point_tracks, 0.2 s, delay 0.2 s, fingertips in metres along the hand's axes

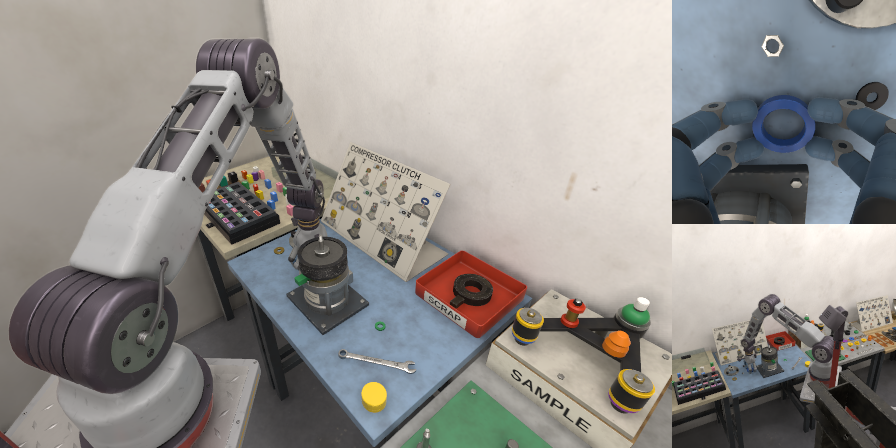R -66 125 1075, 5 82 56, 79 -38 48, 38, tips 18 -27 131, 18 26 131, -18 26 131, -18 -26 131. Base. Camera 709, -6 -82 -56
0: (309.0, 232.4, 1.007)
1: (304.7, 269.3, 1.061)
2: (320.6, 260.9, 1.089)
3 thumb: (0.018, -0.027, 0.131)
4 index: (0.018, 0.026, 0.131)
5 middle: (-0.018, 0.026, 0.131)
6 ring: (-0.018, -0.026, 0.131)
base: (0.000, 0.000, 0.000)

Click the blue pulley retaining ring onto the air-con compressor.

0: (307.3, 218.0, 0.980)
1: (305.3, 255.7, 1.037)
2: (317.0, 249.2, 1.059)
3 thumb: (0.018, -0.010, 0.123)
4 index: (0.018, 0.001, 0.117)
5 middle: (-0.018, 0.001, 0.117)
6 ring: (-0.018, -0.001, 0.117)
